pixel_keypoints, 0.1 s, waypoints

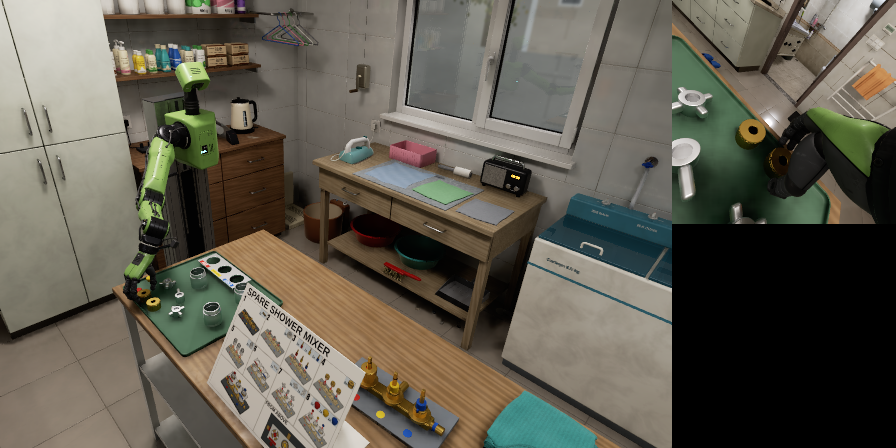R -649 231 1478, -3 88 47, -48 40 -78, 53, tips 15 13 124, 24 81 125, 6 81 125, -10 40 66. Base. Camera 1775, 3 -88 -47

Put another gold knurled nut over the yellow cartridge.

R302556500319591503299610497t500500500i500500500m500500500r500500500 B500500500
